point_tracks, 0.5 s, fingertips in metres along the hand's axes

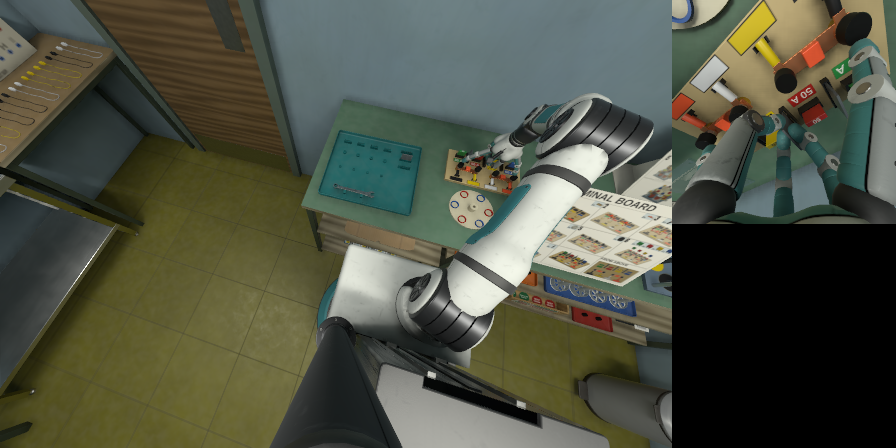R 627 -258 909, 6 19 98, 31 -94 16, 7, tips 0 -10 146, 99 -30 140, 8 10 146, -7 9 146, -98 -29 141. Base. Camera 818, 0 -36 -93
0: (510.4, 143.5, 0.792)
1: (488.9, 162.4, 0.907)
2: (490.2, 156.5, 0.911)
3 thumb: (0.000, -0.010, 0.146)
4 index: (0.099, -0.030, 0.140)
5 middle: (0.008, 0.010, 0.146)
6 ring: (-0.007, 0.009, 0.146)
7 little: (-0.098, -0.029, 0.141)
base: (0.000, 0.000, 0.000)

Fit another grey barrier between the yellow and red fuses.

0: (508.8, 143.1, 0.800)
1: (488.0, 162.9, 0.914)
2: (488.7, 158.7, 0.918)
3 thumb: (0.000, -0.009, 0.145)
4 index: (0.097, -0.032, 0.141)
5 middle: (0.002, 0.007, 0.143)
6 ring: (-0.002, 0.007, 0.143)
7 little: (-0.097, -0.032, 0.140)
